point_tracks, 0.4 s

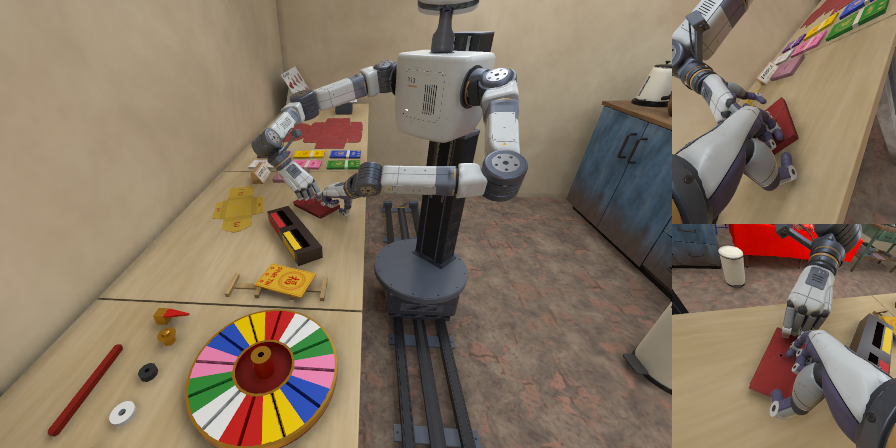R -86 -96 1072, 22 60 77, 71 44 -55, 37, tips 15 11 113, 15 82 114, 6 43 74, -10 40 66, -21 39 60. L 0 -45 1032, -15 72 67, 69 57 -45, 11, tips 17 -28 106, 17 -66 107, 6 -43 74, -10 -40 66, -22 -39 60. Base. Camera 525, -4 -84 -54
0: (298.7, 169.0, 0.980)
1: (304.2, 191.5, 1.088)
2: (315.3, 198.1, 1.057)
3: (0.015, 0.011, 0.113)
4: (0.015, 0.082, 0.114)
5: (0.006, 0.043, 0.074)
6: (-0.010, 0.040, 0.066)
7: (-0.021, 0.039, 0.060)
10: (341.1, 179.5, 0.951)
11: (338.4, 212.0, 1.025)
12: (331.8, 206.8, 1.039)
13: (0.017, -0.028, 0.106)
14: (0.017, -0.066, 0.107)
15: (0.006, -0.043, 0.074)
16: (-0.010, -0.040, 0.066)
17: (-0.022, -0.039, 0.060)
base: (0.000, 0.000, 0.000)

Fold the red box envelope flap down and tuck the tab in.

0: (298.6, 171.3, 0.982)
1: (304.3, 193.2, 1.091)
2: (315.4, 199.9, 1.060)
3: (0.014, 0.011, 0.112)
5: (0.006, 0.044, 0.074)
6: (-0.010, 0.040, 0.067)
7: (-0.021, 0.039, 0.059)
10: (341.0, 181.2, 0.954)
11: (338.7, 213.7, 1.028)
12: (332.0, 208.5, 1.042)
13: (0.017, -0.029, 0.106)
14: (0.017, -0.066, 0.110)
16: (-0.010, -0.041, 0.065)
17: (-0.021, -0.039, 0.059)
